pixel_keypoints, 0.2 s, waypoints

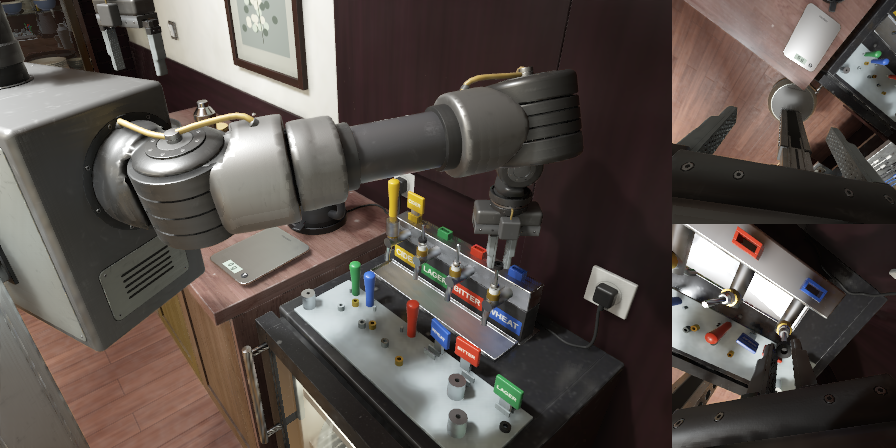R 310 70 906, 4 85 53, 99 4 -14, 18. L -377 -303 910, 4 85 53, 86 23 -45, 110. Base. Camera 766, -4 -85 -53

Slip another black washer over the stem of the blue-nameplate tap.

R670476504651557503669558504 L286161500 B500500500
